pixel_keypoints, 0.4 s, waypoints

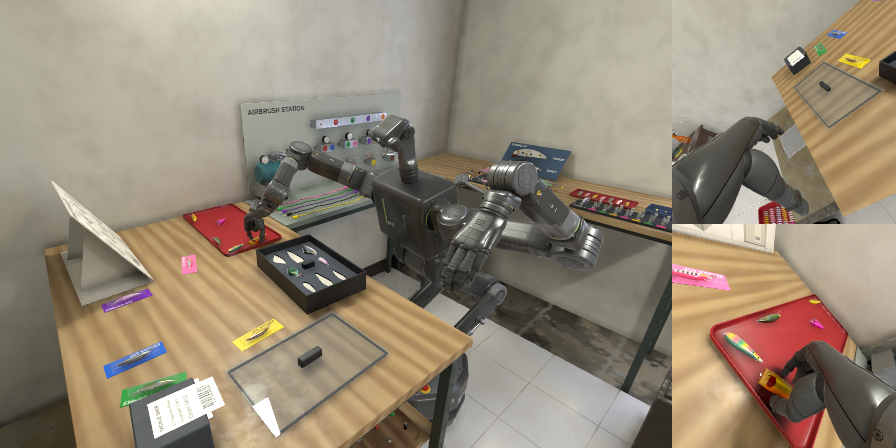R -303 52 1362, 0 91 41, -86 -20 46, 19, tips 15 23 124, 15 71 125, 7 43 74, -10 40 66, -22 39 60. L 269 105 766, 0 91 41, 77 -26 58, 96, tips 15 12 123, 21 -106 124, 4 -106 125, -13 -107 122, -28 -104 102. Base. Camera 625, 0 -91 -41

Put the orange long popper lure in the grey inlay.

R416477502422522503417519500t500508500i500491500m500500500l500500500 L633495500 B500500500
